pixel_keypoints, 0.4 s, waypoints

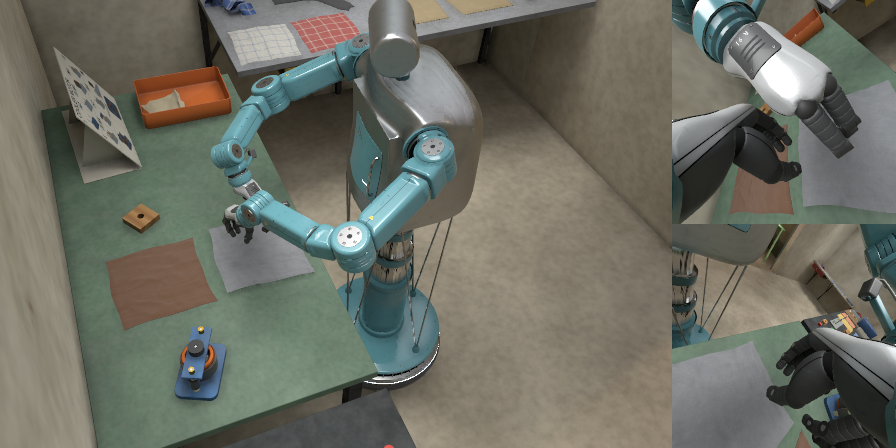R -210 -7 1838, -3 68 73, 72 52 -45, 28, tips 15 25 124, 21 69 126, 4 68 125. L -262 30 1801, -3 68 73, 73 52 -45, 28, tips 15 -25 125, 21 -68 125, 4 -68 125. Base. Camera 1512, 3 -68 -73

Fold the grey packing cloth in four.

R423449501418484503433503499t500489500i500511500m500511500 L402471500414526497397507502t500511500i500489500m500489500 B500500500
